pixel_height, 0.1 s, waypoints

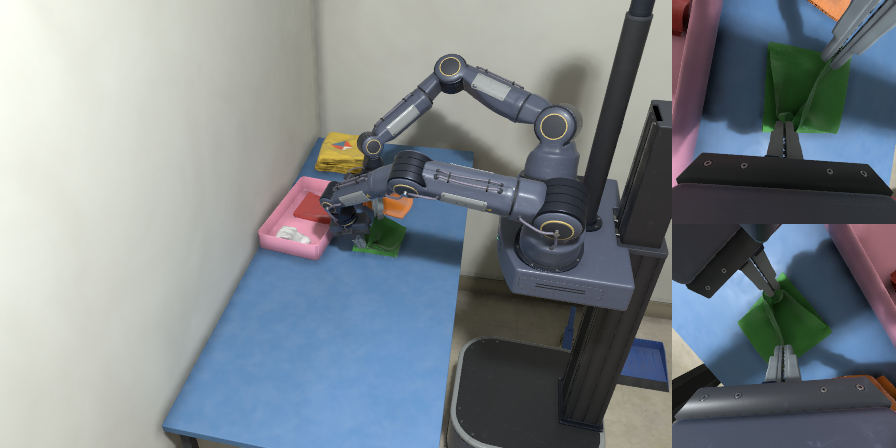R 98 1085 1477, 11 95 -28, -60 29 75, 2. L 40 1130 1394, 33 92 21, 93 -28 -23, 2. Base. Camera 1159, -2 60 80, 100 3 0

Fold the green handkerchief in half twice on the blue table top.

R371215054500500501499 L360243029500500500498 B500500500
